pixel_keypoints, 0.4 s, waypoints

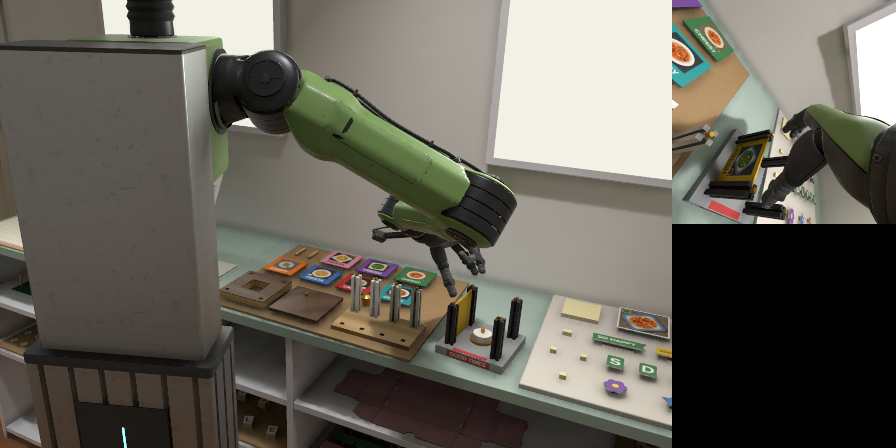R 261 112 1245, 44 90 6, 62 -35 70, 94, tips 15 -8 124, 24 101 125, 6 102 126, -10 40 66. Base. Camera 685, 1 -94 -35

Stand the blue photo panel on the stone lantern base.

R609488498629583504648542508t500500500i500500500m500500500r500500500 B500500501
